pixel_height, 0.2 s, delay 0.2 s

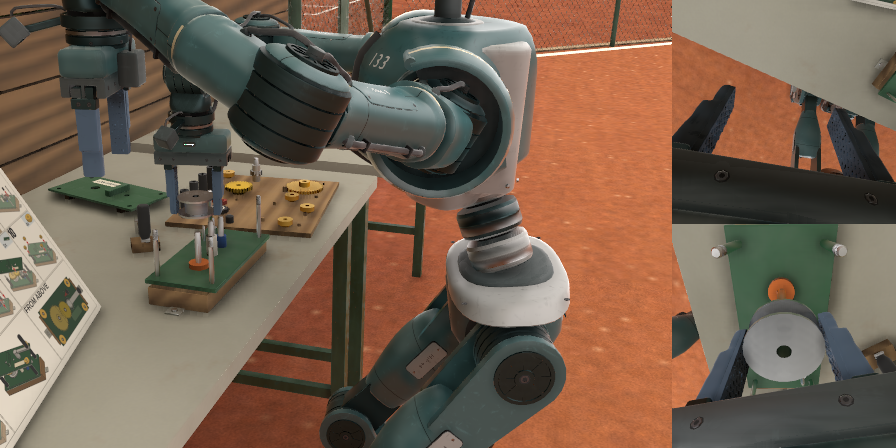R -212 419 1182, 1 100 1, -100 1 5, 57. L -247 242 848, 0 100 0, 6 0 100, 80. Base. Camera 559, 1 35 94, 100 -2 0

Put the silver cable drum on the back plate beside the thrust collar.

R194210133499501501491 L107153317 B500500500
